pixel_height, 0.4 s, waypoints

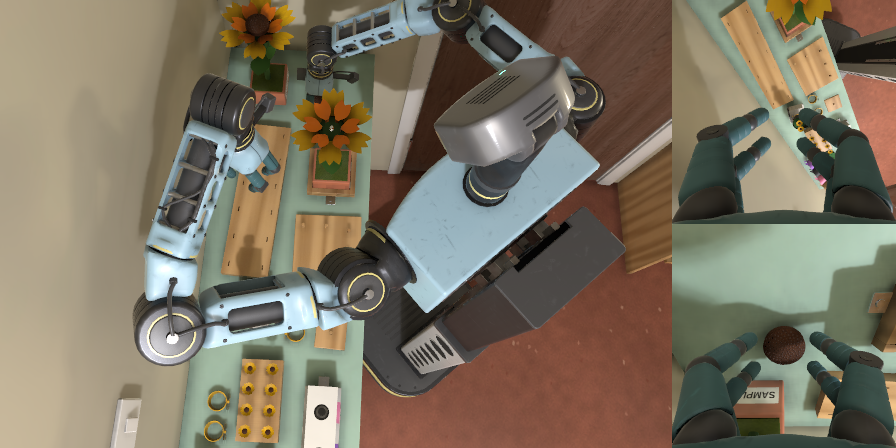R -41 1240 717, -7 100 0, -5 0 -100, 54, tips 19 -35 131, 19 35 131, -19 35 131, -19 -35 131. L -145 867 364, 0 100 0, 83 0 -55, 30, tips 19 23 131, 19 -23 131, -19 -23 131, -19 23 131. Base. Camera 1284, 0 95 30, 100 0 0

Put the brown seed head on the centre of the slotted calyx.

R317101030500500500501t500500500i500500500m500500500r500500500 L247170417500500500499i500500500m500500500r500500500 B500500500
